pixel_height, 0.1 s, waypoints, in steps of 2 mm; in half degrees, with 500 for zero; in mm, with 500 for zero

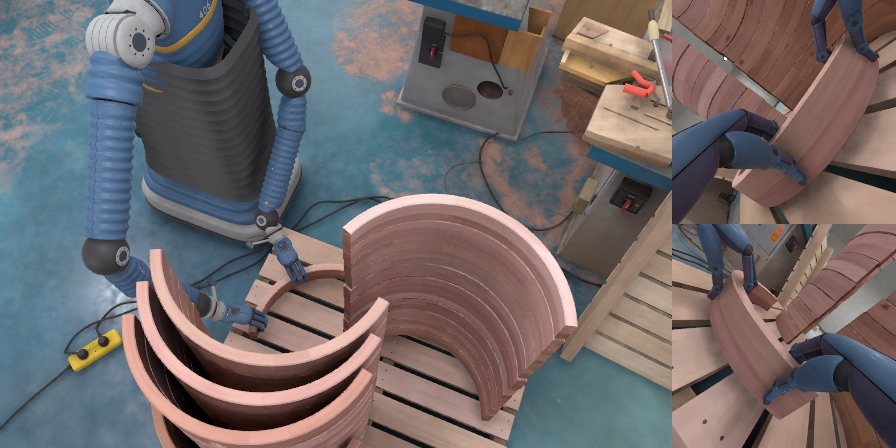R -295 2113 746, 34 94 -4, 93 -34 -12, 24, tips 15 24 145, 23 64 142, 6 62 142, -10 62 138. L -161 2113 911, 34 86 -38, -39 50 78, 27, tips 14 -18 144, 23 -58 142, 6 -61 143, -10 -67 138. Camera 2172, -1 88 47, 100 1 0

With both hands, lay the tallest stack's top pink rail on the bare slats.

R256323024499500499485t502530497i498484494m500490496r500494498 L295279025499500499485t507466498i498512495m500509495r500504499
